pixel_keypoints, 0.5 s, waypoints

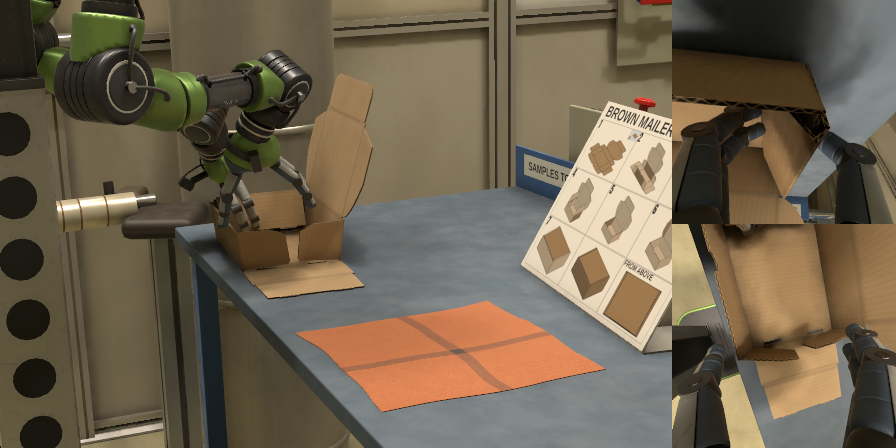R -116 -26 1864, 16 80 58, 96 -26 9, 126, tips 0 -75 146, 12 74 146, -12 74 147. L -169 -7 2091, 37 87 32, -29 -22 93, 36, tips 0 24 144, 12 -32 146, -12 -27 146. Base. Camera 536, -4 -97 -25

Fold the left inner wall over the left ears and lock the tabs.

R416394503t500501500i500500500m500500500 L384410500407491497411499504t500495498i500505500m500505500 B500500500
